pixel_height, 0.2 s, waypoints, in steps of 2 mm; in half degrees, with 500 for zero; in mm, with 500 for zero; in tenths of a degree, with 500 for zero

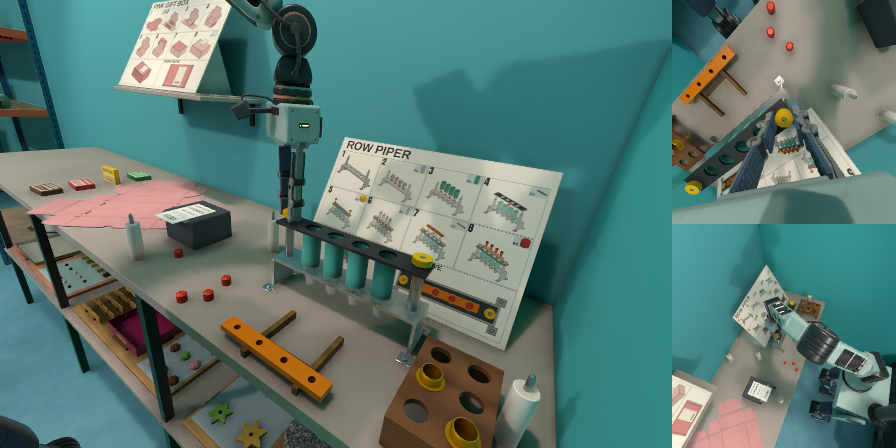R -70 195 534, 0 100 0, -52 0 86, 28. Base. Camera 1165, 3 39 92, 100 -8 0

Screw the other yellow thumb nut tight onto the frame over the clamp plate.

R290205486500500500490 B500500500
